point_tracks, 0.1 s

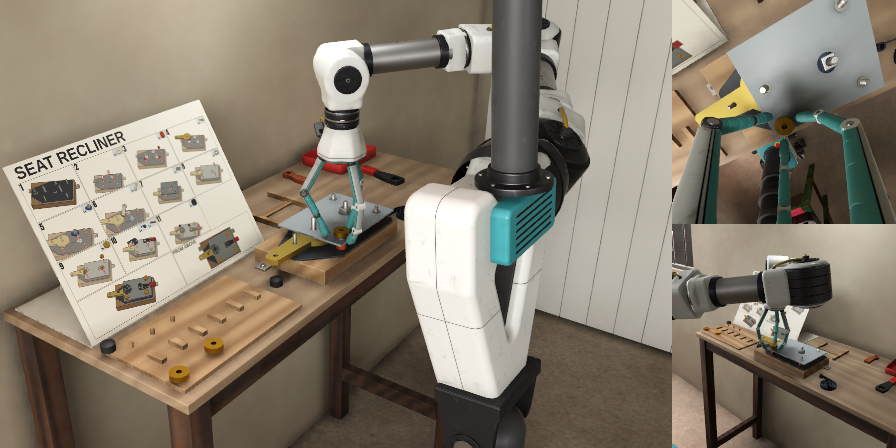R 10 12 1425, 0 90 44, 100 1 -1, 44, tips 0 -27 199, 23 14 199, -27 16 200. Base. Camera 708, 1 -90 -44
0: (340.7, 168.7, 1.372)
1: (322.6, 229.6, 1.425)
2: (357.9, 230.0, 1.424)
3: (0.000, -0.027, 0.199)
4: (0.023, 0.014, 0.199)
5: (-0.027, 0.016, 0.200)
base: (0.000, 0.000, 0.000)

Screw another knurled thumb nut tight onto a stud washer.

0: (341.2, 162.3, 1.367)
1: (323.5, 223.6, 1.420)
2: (356.7, 224.1, 1.420)
4: (0.023, 0.014, 0.200)
5: (-0.023, 0.014, 0.200)
